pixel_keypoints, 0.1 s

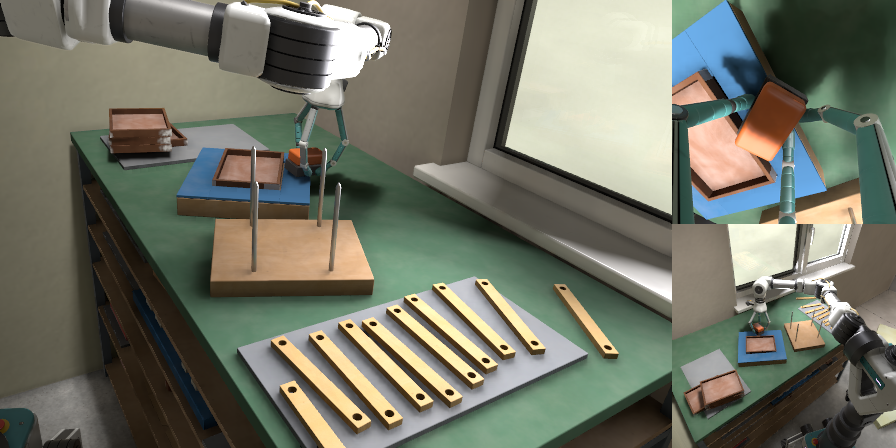R -55 -116 1207, -19 86 47, 56 49 -67, 39, tips 0 -43 198, 11 13 196, -11 13 196. Base. Camera 1290, 8 -89 -44

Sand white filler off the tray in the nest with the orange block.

R488327539473399532484411542t500538490i483483490m517484491 B500500500
